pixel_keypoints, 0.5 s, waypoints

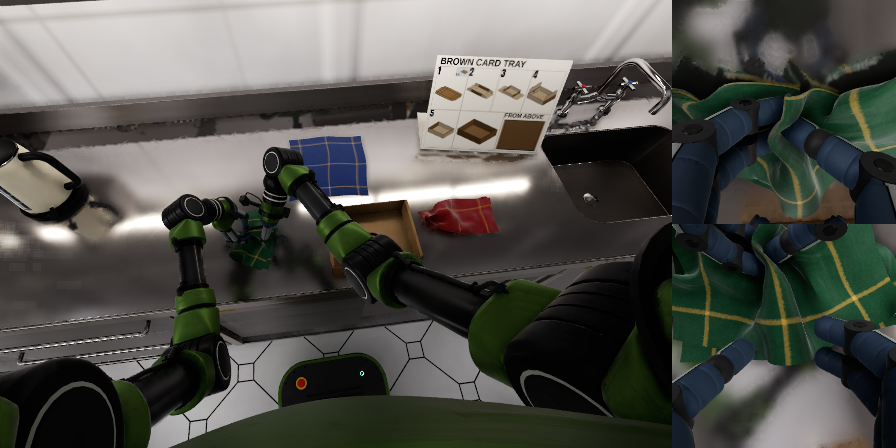R -201 12 888, -30 43 85, 11 -87 48, 40, tips 0 -29 145, 12 28 147, -12 28 147. L -276 34 926, 28 53 80, 24 -85 47, 0, tips 0 7 142, 12 -5 145, -12 -6 145. Base. Camera 847, 0 -48 -88

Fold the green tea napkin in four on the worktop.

R435483530428521529431498524t500500500i500500500m500500500 L388483500411511500408519500t500479488i500519490m500518490 B500500500
